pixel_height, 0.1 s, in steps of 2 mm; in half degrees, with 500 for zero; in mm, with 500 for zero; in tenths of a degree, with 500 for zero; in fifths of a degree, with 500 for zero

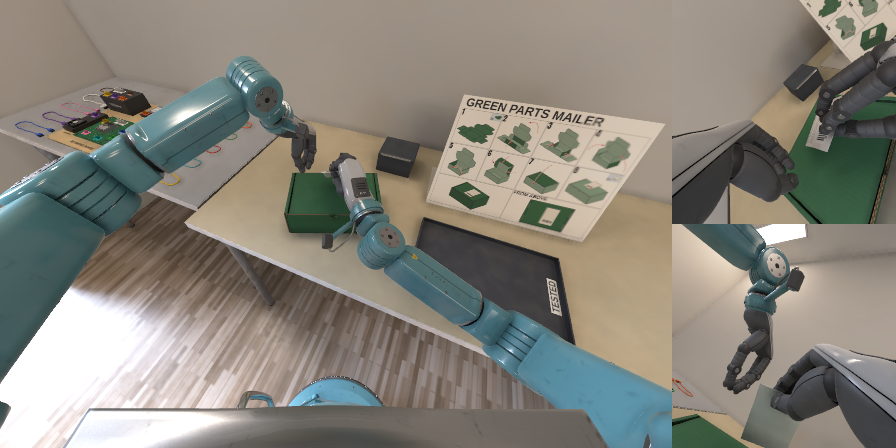R -3 339 423, -36 46 81, 1 -87 50, 0, tips 15 41 124, 21 51 125, 4 54 125. L -80 352 461, -4 99 -10, -42 -11 -90, 6, tips 16 -38 123, 21 -58 124, 4 -60 125. Base. Head 0 52. Camera 1318, 0 79 62, 100 0 0

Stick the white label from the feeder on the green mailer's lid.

R334179478500499500500t500506498i500495498m500499500 L322168474496493502502t500502501i500498501m500501500 B500500500
